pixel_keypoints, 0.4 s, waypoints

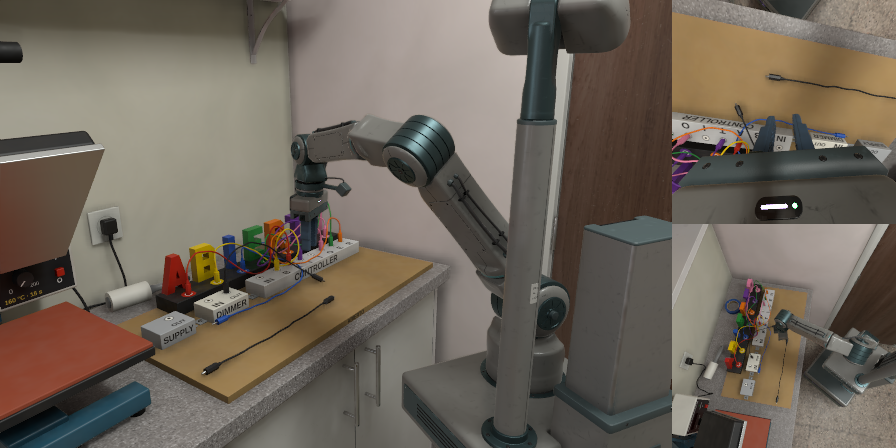R -64 45 1235, -3 95 31, -37 28 -89, 24. Base. Camera 568, -2 -96 -29

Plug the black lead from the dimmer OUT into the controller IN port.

R464476584478537579477545579
